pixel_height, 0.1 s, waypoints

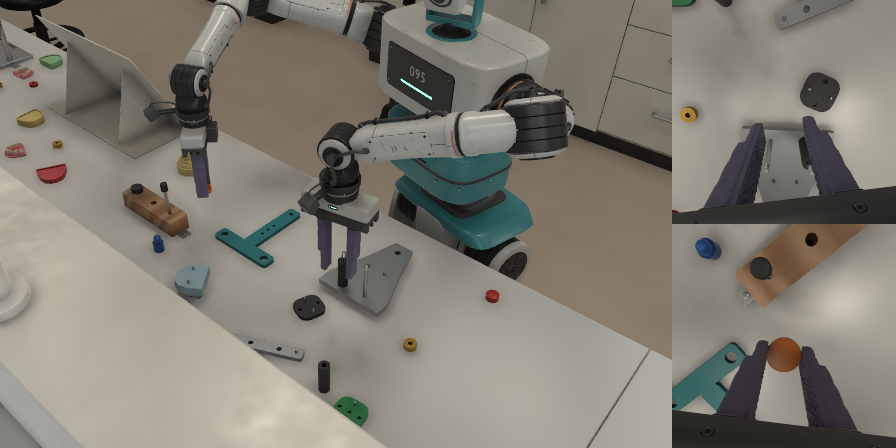R -288 874 1225, 0 100 0, -6 0 100, 34. L 12 830 915, 0 100 0, -88 0 48, 41. Base. Camera 966, 1 62 78, 100 -1 0

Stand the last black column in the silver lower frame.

R203185091499499500466 L335277132500489500500 B500500500
